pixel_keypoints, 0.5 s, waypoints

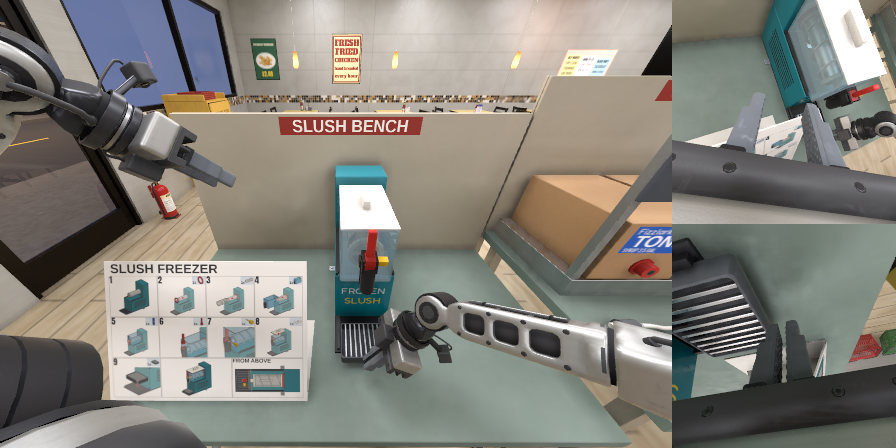R 75 304 495, -51 72 47, -1 54 -84, 6. L -197 -76 374, 47 30 83, 85 10 -51, 37. Base. Head 30 33. Camera 581, 0 -84 -54

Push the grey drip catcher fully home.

R566671537531697537532721527 L294363500 B500500500
